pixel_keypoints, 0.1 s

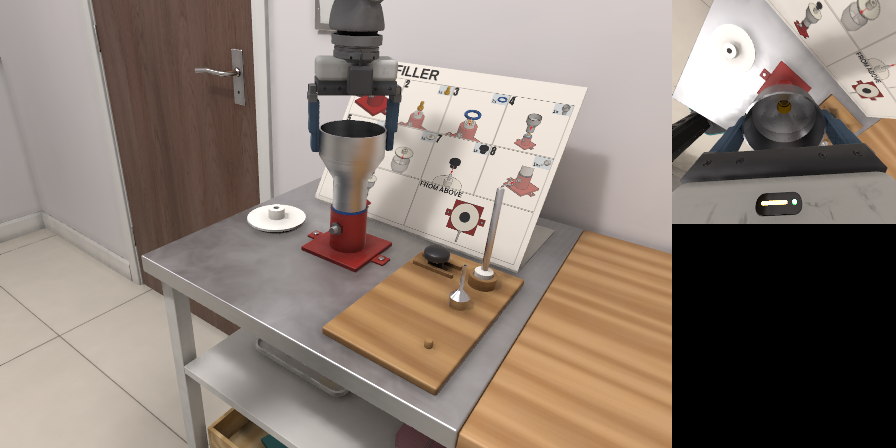R 24 -123 710, -3 90 44, 99 -4 15, 102. Camera 1241, 3 -89 -45

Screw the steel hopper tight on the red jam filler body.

R519252500479378498551376502
